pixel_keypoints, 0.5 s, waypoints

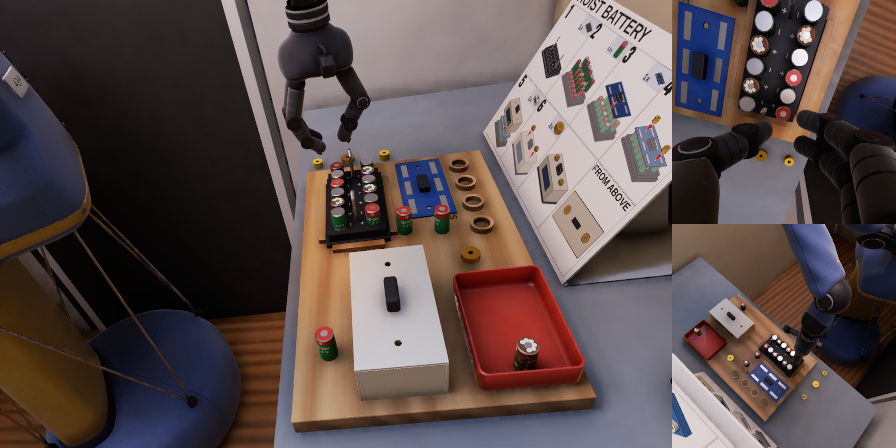R -10 -149 768, 15 75 64, -96 26 -7, 23, tips 0 -24 176, 15 23 178, -15 22 178. Base. Camera 515, -15 -76 -64

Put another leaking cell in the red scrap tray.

R479302386507408398479419397t500500500i500500500m500500500 B500500500
